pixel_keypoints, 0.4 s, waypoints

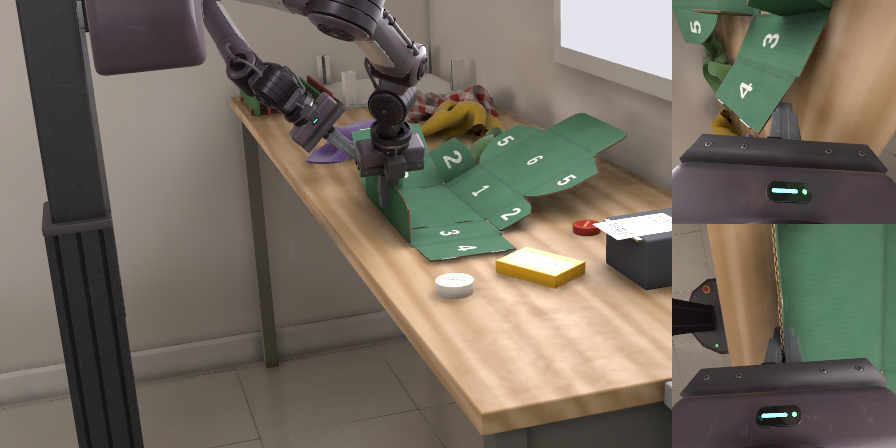R 90 -44 1847, -1 76 65, 98 -13 18, 3. L 32 -145 2101, 73 58 36, -64 76 9, 0. Base. Camera 585, -7 -95 -31

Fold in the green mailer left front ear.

R553383501545467501554465500 L476310465517375466526359466
